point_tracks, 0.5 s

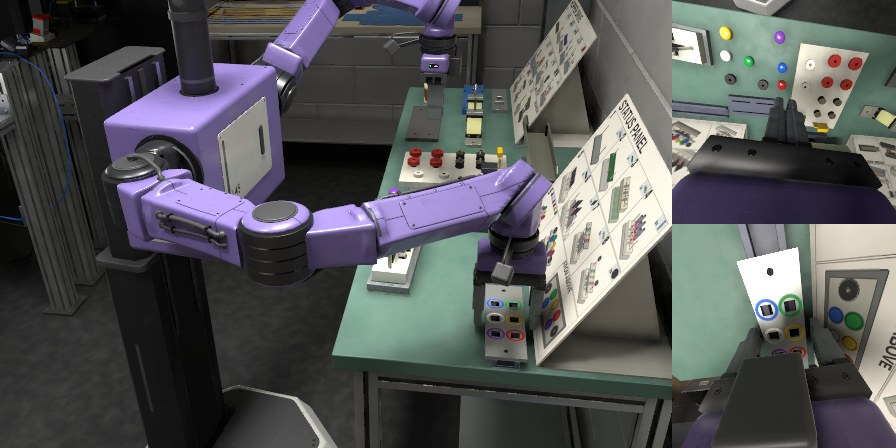R 257 140 1053, 4 87 49, 98 6 -18, 71. L 197 -222 1376, 4 87 49, 25 -48 84, 5. Camera 672, -4 -87 -49
0: (511.1, 247.6, 0.994)
1: (474.0, 312.5, 1.061)
2: (535.2, 317.3, 1.045)
10: (436.2, 51.1, 1.317)
11: (435.1, 109.0, 1.387)
12: (433.5, 113.4, 1.365)

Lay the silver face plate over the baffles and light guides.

0: (510.9, 248.4, 0.995)
1: (484.2, 314.0, 1.059)
2: (524.7, 317.3, 1.048)
10: (436.3, 51.4, 1.318)
11: (435.3, 108.9, 1.388)
12: (433.5, 113.8, 1.365)
